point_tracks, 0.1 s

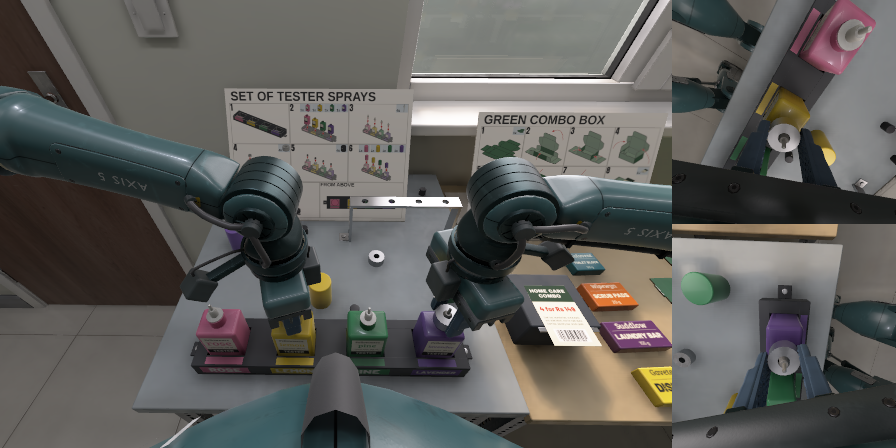R 156 128 412, 0 72 70, 25 68 -69, 32. L -65 126 414, 0 71 70, -29 -67 68, 33. Base. Head 0 45. Camera 508, 0 -71 -70
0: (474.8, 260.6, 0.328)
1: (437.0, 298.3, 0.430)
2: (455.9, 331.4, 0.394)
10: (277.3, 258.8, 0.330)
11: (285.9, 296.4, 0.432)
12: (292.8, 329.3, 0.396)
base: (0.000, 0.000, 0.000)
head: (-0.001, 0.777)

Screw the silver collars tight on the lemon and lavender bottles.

0: (474.8, 260.4, 0.328)
1: (435.1, 295.1, 0.433)
2: (458.1, 335.2, 0.390)
10: (278.0, 259.4, 0.329)
11: (284.5, 293.5, 0.435)
12: (294.3, 332.5, 0.393)
